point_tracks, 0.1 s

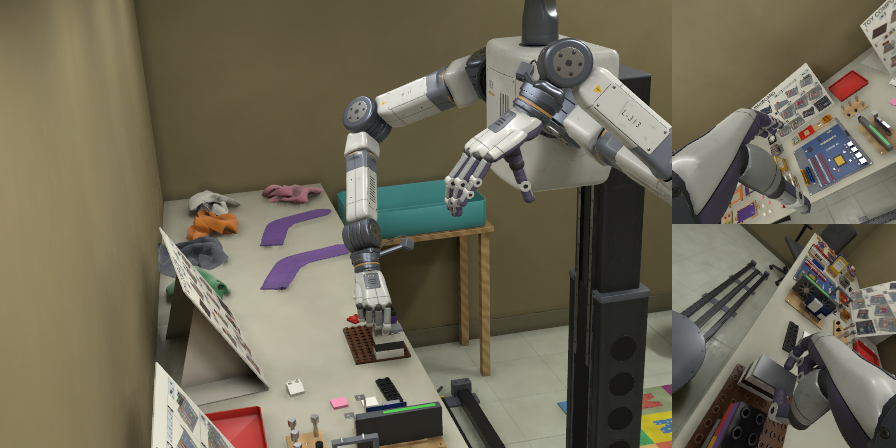R 103 242 1915, 7 94 34, 14 33 -94, 16, tips 17 25 107, 18 67 108, 6 45 63, -10 43 56, -22 42 51. L 231 -36 1269, 7 94 34, 98 -12 14, 96, tips 15 12 123, 21 -106 124, 4 -106 125, -13 -107 122, -28 -104 102. Base. Camera 948, -7 -94 -34
0: (377.9, 281.9, 1.874)
1: (379.5, 327.2, 1.932)
2: (382.6, 334.3, 1.898)
3: (0.017, 0.025, 0.107)
4: (0.018, 0.067, 0.108)
5: (0.006, 0.045, 0.063)
6: (-0.010, 0.043, 0.056)
7: (-0.022, 0.042, 0.051)
10: (489.4, 120.0, 1.228)
11: (527.1, 194.4, 1.277)
12: (452.4, 203.5, 1.261)
13: (0.015, 0.012, 0.123)
14: (0.021, -0.106, 0.124)
15: (0.004, -0.106, 0.125)
16: (-0.013, -0.107, 0.122)
17: (-0.028, -0.104, 0.102)
base: (0.000, 0.000, 0.000)

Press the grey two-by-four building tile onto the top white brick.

0: (377.9, 281.7, 1.874)
1: (379.4, 326.7, 1.933)
2: (382.7, 334.5, 1.896)
3: (0.017, 0.022, 0.107)
4: (0.017, 0.070, 0.108)
7: (-0.021, 0.042, 0.051)
10: (489.2, 119.9, 1.228)
11: (527.0, 194.3, 1.277)
12: (452.3, 203.5, 1.261)
